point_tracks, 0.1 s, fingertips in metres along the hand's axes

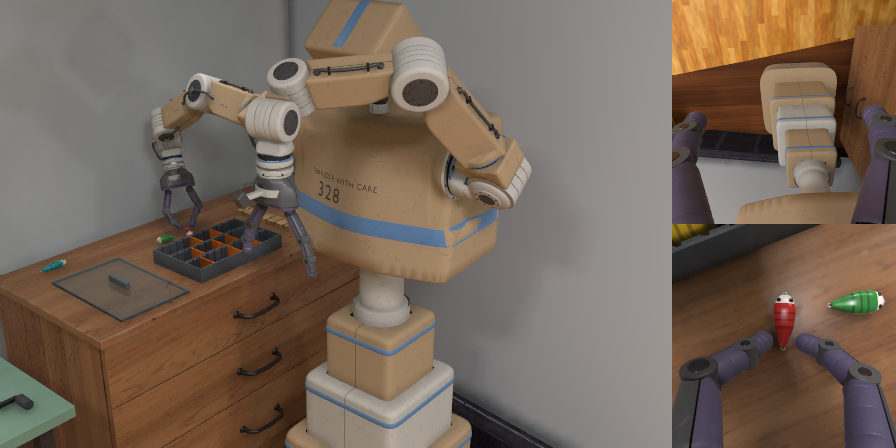R -410 -3 2198, 20 98 -1, -90 17 -41, 18, tips 0 -18 146, 0 17 147. L -96 55 1350, 1 93 38, -76 -24 60, 126, tips 0 75 146, 0 -74 147. Base. Camera 856, 0 -93 -38
0: (175.7, 178.7, 2.199)
1: (191.1, 220.6, 2.206)
2: (177.3, 223.1, 2.190)
3 thumb: (0.000, -0.018, 0.146)
4 index: (0.000, 0.017, 0.147)
10: (274.7, 188.4, 1.304)
11: (246.8, 244.8, 1.394)
12: (309.8, 267.9, 1.306)
13 thumb: (0.000, 0.075, 0.146)
14 index: (0.000, -0.074, 0.147)
base: (0.000, 0.000, 0.000)

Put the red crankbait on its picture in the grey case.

0: (176.1, 181.9, 2.203)
1: (191.3, 223.9, 2.210)
2: (177.8, 226.3, 2.194)
10: (274.8, 188.4, 1.304)
11: (246.9, 244.8, 1.393)
12: (310.0, 267.9, 1.306)
